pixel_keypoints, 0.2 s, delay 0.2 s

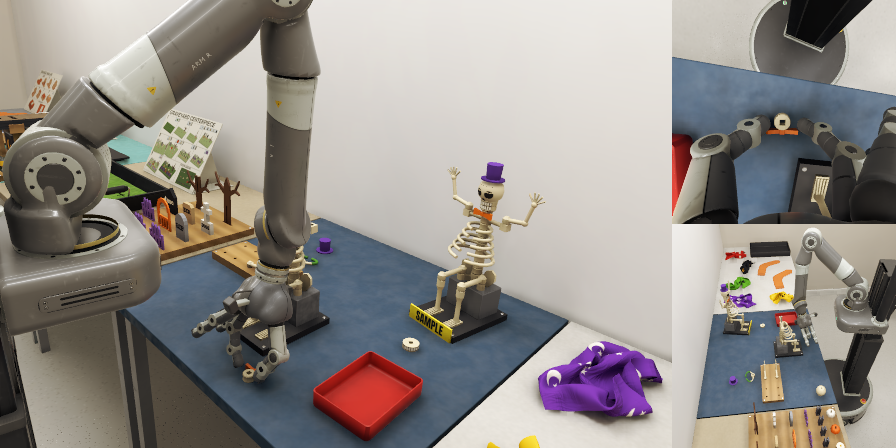R -164 265 947, -25 95 19, -77 -32 55, 37, tips 0 -31 176, 30 125 157, 0 29 178, -30 125 157. Base. Camera 636, 5 -93 -37

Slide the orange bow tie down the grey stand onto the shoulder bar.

R427626503422722505404703502t500500500i500500500m500500500r500500500 B500500500
